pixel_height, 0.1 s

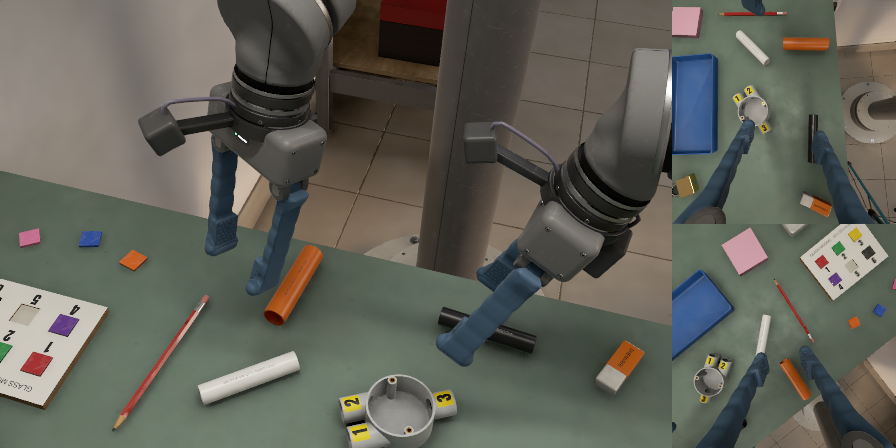R -89 507 444, -21 97 -13, -68 -5 73, 46. L 127 525 395, -37 93 6, 48 13 87, 85. Camera 634, 0 72 69, 100 0 0

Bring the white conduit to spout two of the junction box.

R253288109494511505500 L471332097504477505500
